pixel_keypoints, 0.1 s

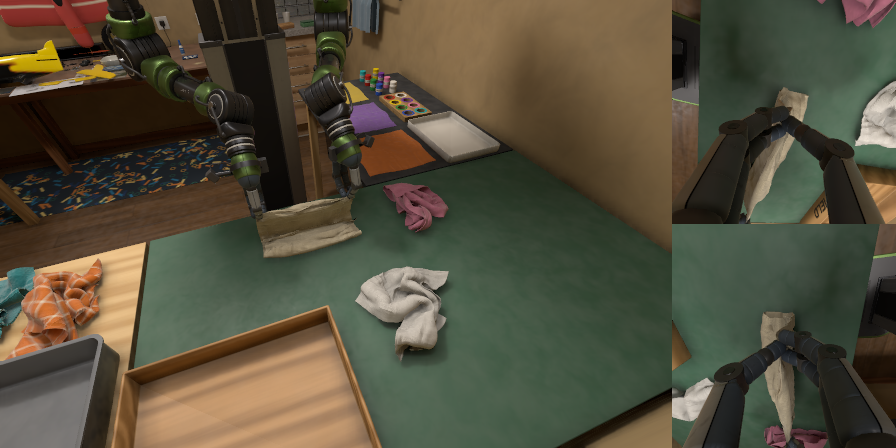R -187 -29 733, 7 78 62, -32 -57 76, 0, tips 0 -6 145, 12 3 147, -12 3 146. L 32 -82 779, 8 78 62, 53 49 -69, 0, tips 0 6 145, 12 -3 146, -12 -4 147. Base. Camera 600, -4 -71 -70

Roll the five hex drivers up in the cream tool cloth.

R409410489422481489421474489t500527483i500477487m500480489 L510383493514451493510446493t500473483i500521488m500523486 B500500500
